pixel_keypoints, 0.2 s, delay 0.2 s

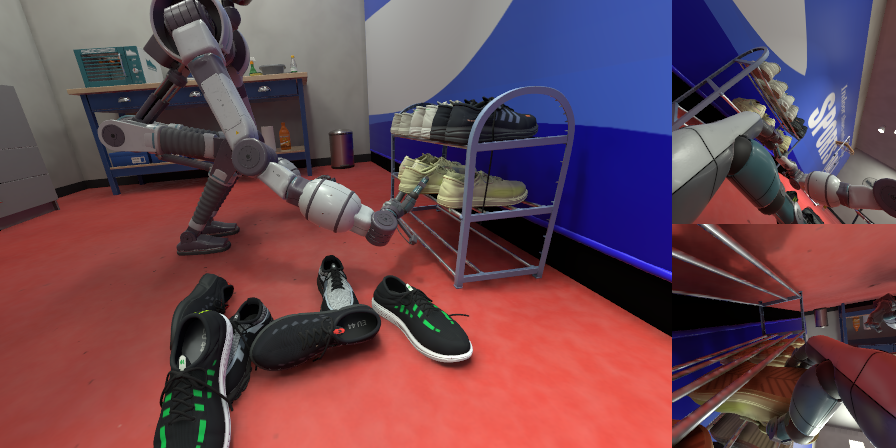R 284 -136 1029, 64 -76 8, -7 4 100, 71, tips 22 13 153, 30 109 154, 6 100 155. L -92 -179 1423, -7 29 -95, -89 41 19, 119, tips 21 13 152, 30 -130 154, 6 -130 154. Camera 501, -8 -94 -33

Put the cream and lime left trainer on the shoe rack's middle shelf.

R562487507588445515580450500t500530495i499481499m500489498 L483436500
